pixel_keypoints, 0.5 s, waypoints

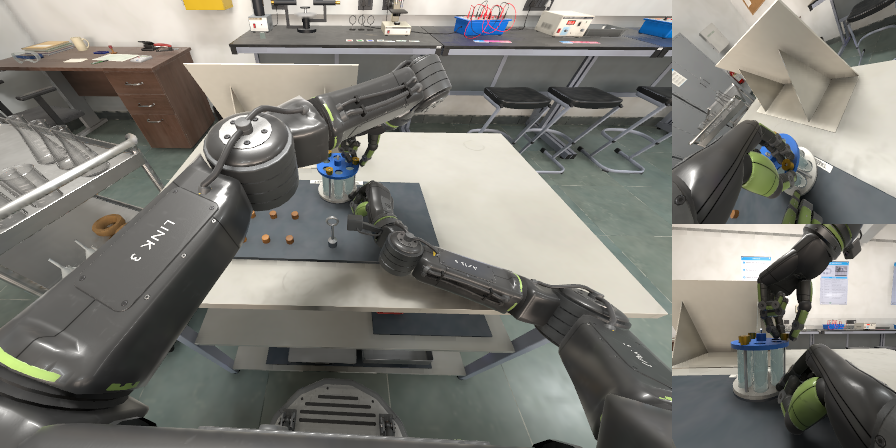R 41 -67 599, -52 -9 85, 35 -93 11, 0, tips 21 44 81, 17 50 125, 6 43 74, -10 41 66, -22 39 60. L 50 -159 567, -7 63 78, 81 49 -32, 14, tips 15 -30 125, 24 -58 126, 6 -61 126, -10 -40 66, -21 -39 59. Base. Head 2 48. Camera 1275, 0 -67 -74

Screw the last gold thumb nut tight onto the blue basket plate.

R547461510513469507516454509t500500500i499502500m500500500r500499501l500500501 L528327503522404505517398501t502481494i498509496m499509496r500500496l501500497 B500500500
